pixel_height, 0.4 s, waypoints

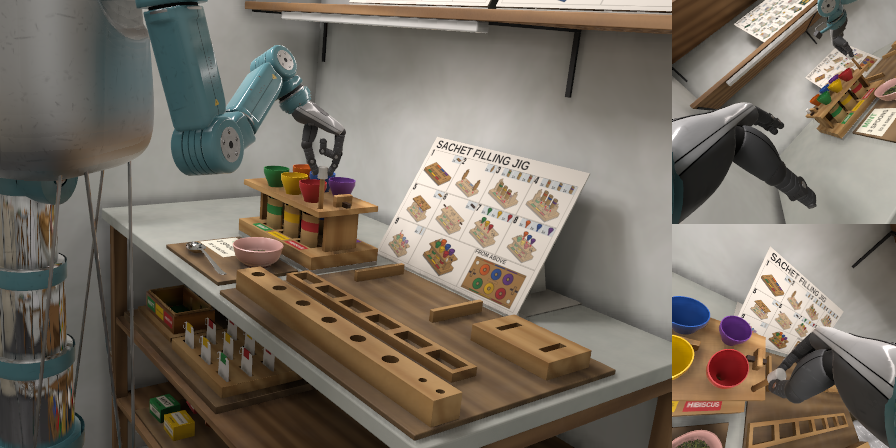R -6 279 1453, 2 100 0, 100 -2 7, 6, tips 16 32 124, 15 61 125, 7 45 63. L -473 263 1691, 50 86 14, -83 51 -23, 96, tips 15 12 123, 21 -106 124, 4 -106 125. Base. Camera 495, 2 26 97, 100 -7 0

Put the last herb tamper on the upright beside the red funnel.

R321186180501500501494t501518494i503482493m500500500 L122128231
